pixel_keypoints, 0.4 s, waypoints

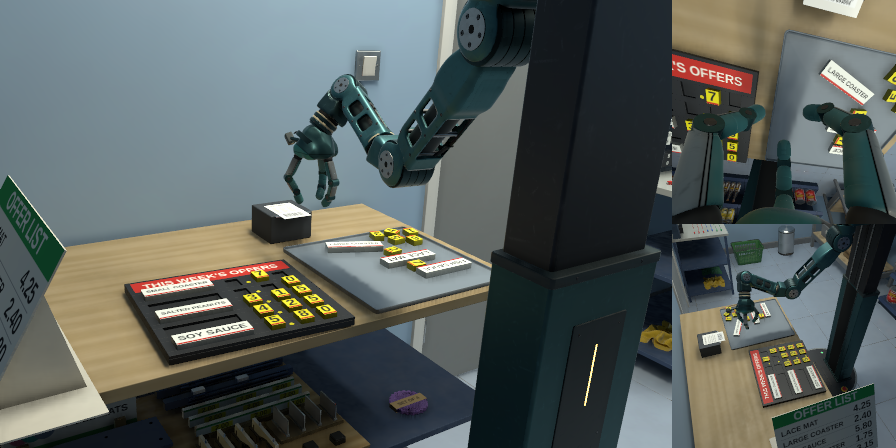R -48 -61 1514, -3 95 30, 97 -4 24, 52, tips 0 -34 153, 30 17 152, -29 17 153. Base. Camera 1377, 5 -95 -32

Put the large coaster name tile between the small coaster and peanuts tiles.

R505347552489422554515421551t500500500i500500500m500500500 B500500500
